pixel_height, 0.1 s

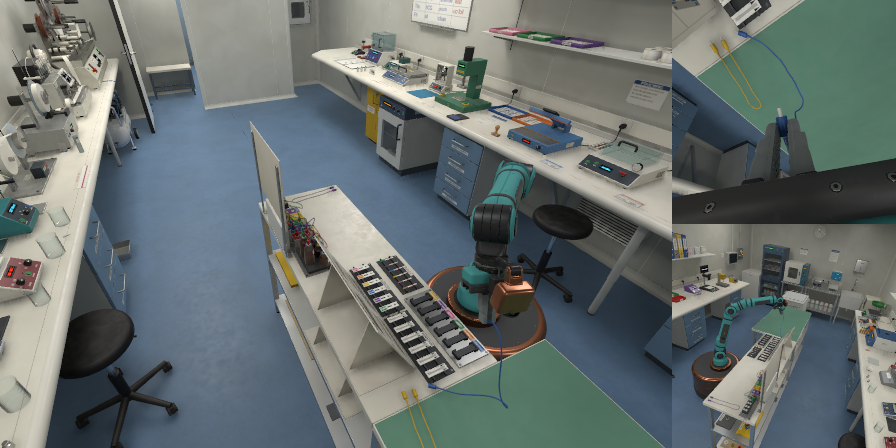R 346 658 537, 4 93 -38, 99 0 11, 10. Camera 981, 0 59 81, 100 1 0

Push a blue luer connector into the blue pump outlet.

R503293393483536500490
